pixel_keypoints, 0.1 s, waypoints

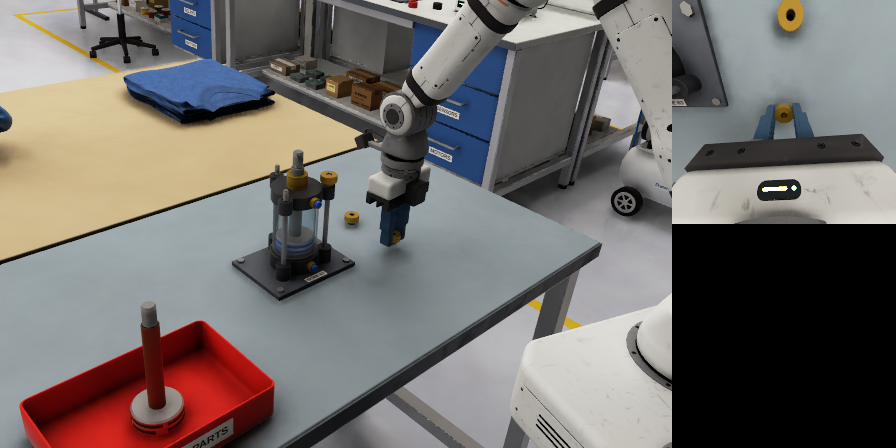R 97 19 1148, -6 86 50, 67 -33 66, 24. Camera 611, 7 -86 -50

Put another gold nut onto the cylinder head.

R561371473551474480555467469
